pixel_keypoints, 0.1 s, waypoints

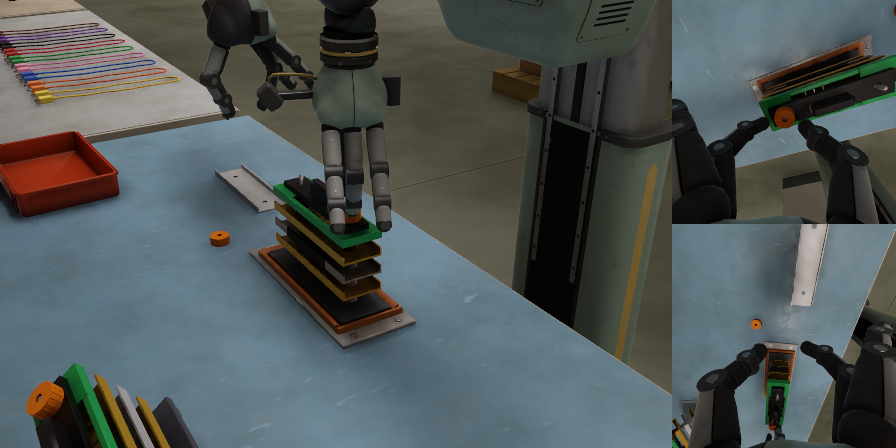R -126 -169 1030, 1 90 43, 77 -29 57, 38, tips 0 -29 145, 23 96 135, 0 27 146, -23 102 129. L 15 -35 823, 1 90 44, -9 -43 90, 33, tips 0 26 145, 23 -102 129, 0 -25 147, -23 -103 129. Base. Camera 488, -1 -90 -45

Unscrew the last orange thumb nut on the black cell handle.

R403188500391325498428312501t500499500i500504496m500501500r500499502 L512312506527458495496475518t500500500i500500500m500501500r500499499 B500500500
